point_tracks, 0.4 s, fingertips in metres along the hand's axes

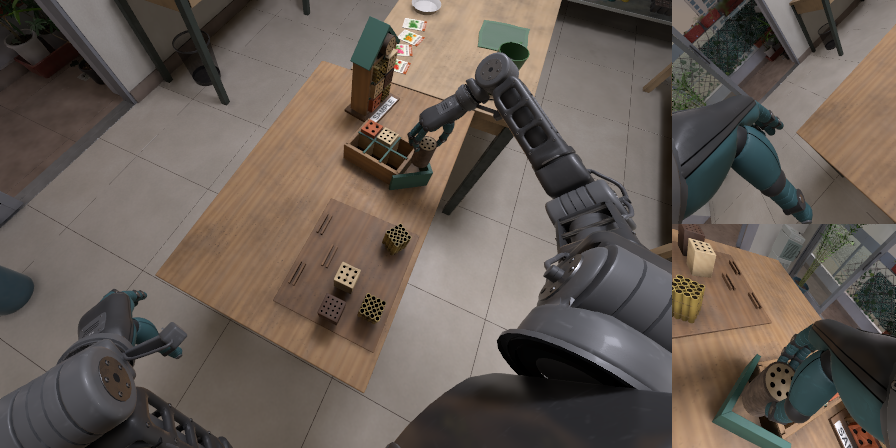R 256 -225 792, -1 41 91, -99 14 -7, 48, tips 15 14 124, 24 77 125, 7 77 125, -10 43 56. L -290 160 451, 0 42 91, 71 64 -29, 96, tips 15 12 123, 21 -106 124, 4 -106 125, -13 -107 122. Base. Camera 794, 0 -42 -91
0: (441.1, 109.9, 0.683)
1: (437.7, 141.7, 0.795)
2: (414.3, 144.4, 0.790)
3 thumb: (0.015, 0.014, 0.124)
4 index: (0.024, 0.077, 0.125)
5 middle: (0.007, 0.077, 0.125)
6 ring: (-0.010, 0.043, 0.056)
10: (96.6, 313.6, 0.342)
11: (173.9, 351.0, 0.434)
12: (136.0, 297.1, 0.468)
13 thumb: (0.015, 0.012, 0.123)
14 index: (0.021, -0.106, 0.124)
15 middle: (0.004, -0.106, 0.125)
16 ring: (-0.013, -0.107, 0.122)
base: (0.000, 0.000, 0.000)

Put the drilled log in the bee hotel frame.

0: (440.2, 111.0, 0.688)
1: (434.6, 142.7, 0.799)
2: (416.2, 144.8, 0.796)
3 thumb: (0.016, 0.029, 0.122)
4 index: (0.023, 0.069, 0.124)
5 middle: (0.006, 0.070, 0.123)
6 ring: (-0.010, 0.042, 0.056)
10: (96.3, 313.9, 0.341)
11: (173.7, 351.2, 0.433)
12: (135.8, 297.3, 0.468)
